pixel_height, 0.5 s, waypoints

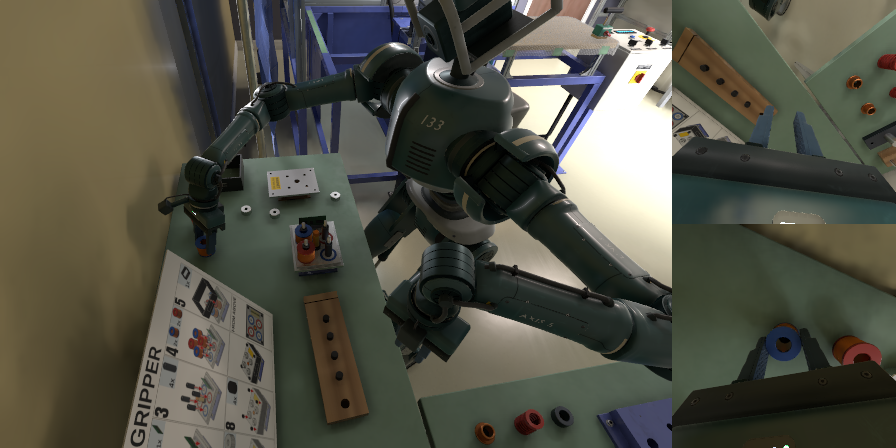R -307 698 566, -16 97 -18, -72 1 70, 44. L 149 547 237, 0 100 0, 74 0 -68, 29. Base. Camera 728, 3 73 68, 100 -4 0

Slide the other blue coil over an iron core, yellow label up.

R200233067500504500490 L410346181
